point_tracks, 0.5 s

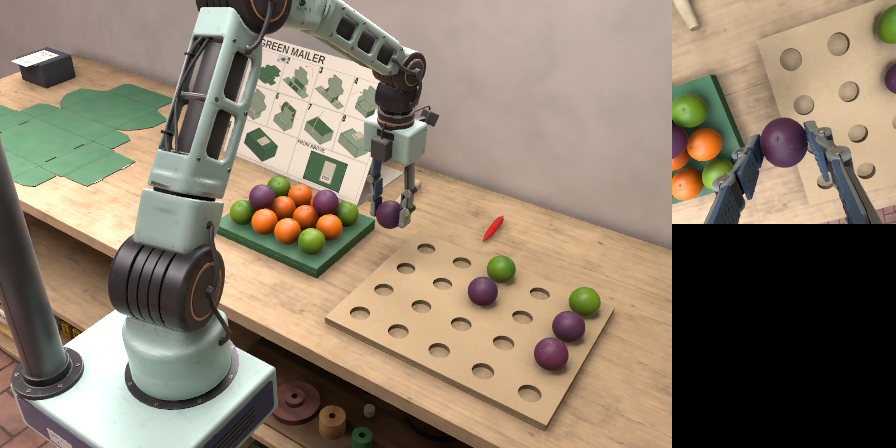R 101 -27 1287, 0 82 57, 79 35 -50, 50. Base. Camera 842, 0 -83 -56
0: (392.9, 152.1, 1.219)
1: (374.0, 202.3, 1.305)
2: (405.5, 215.3, 1.270)
base: (0.000, 0.000, 0.000)

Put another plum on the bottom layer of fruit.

0: (329.1, 135.5, 1.257)
1: (314.5, 185.7, 1.342)
2: (344.9, 196.0, 1.313)
